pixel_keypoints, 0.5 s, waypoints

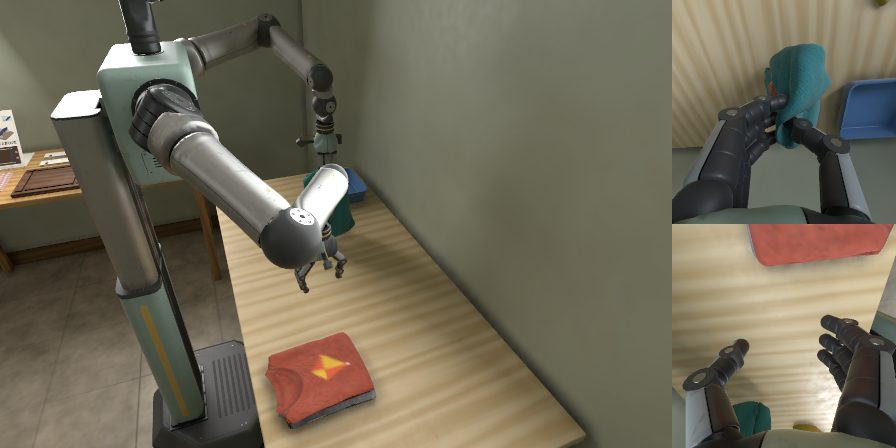R -41 147 1054, 0 82 58, -94 20 -28, 82, tips 0 -51 145, 23 49 146, 0 49 146, -23 49 147. L -34 -179 1328, 1 82 57, -19 -56 81, 1, tips 0 7 143, 23 -5 145, 0 -12 147, -23 -5 144. Base. Camera 897, 0 -82 -57

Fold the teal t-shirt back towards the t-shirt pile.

R483527500501573499467585501t500500500i500500500m500500500r500500500 L495375488496424485496426492t500492496i500501499m500510497r500501500 B500500500
